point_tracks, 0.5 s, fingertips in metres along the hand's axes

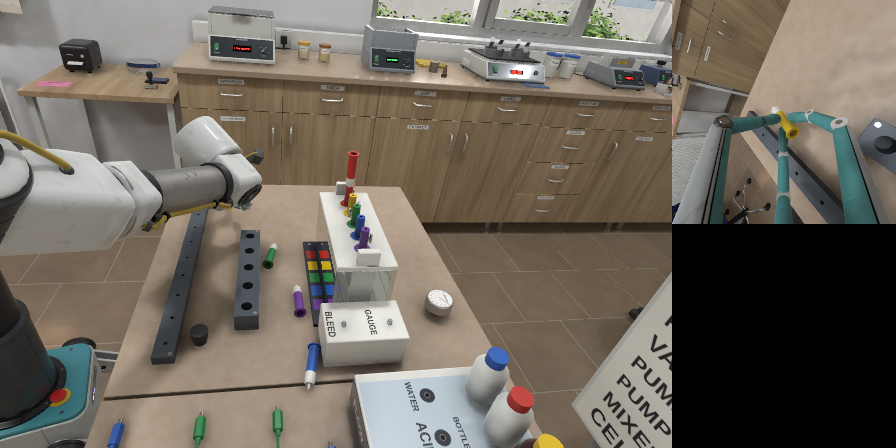R -242 -52 886, -14 22 96, 1 97 -22, 13, tips 0 -12 198, 12 6 199, -12 5 199. Base. Camera 526, 10 -83 -55
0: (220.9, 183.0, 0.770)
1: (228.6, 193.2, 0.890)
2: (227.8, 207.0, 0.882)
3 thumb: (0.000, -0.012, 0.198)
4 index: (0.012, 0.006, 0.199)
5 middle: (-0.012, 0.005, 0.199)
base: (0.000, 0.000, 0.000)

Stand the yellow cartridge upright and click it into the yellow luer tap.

0: (235.3, 150.5, 0.719)
1: (234.1, 191.9, 0.815)
2: (231.3, 198.6, 0.801)
3 thumb: (0.000, -0.010, 0.197)
4 index: (0.002, 0.003, 0.196)
5 middle: (-0.002, 0.003, 0.196)
